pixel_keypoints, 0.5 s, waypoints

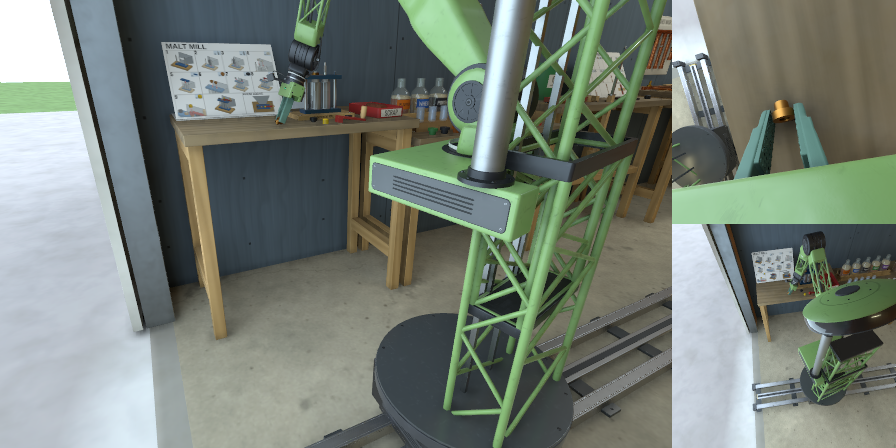R -197 -357 1338, -38 90 20, -44 -36 82, 26. Base. Camera 1018, 1 -92 -40

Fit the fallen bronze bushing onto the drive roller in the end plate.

R449291489445345507444344492 B500500500
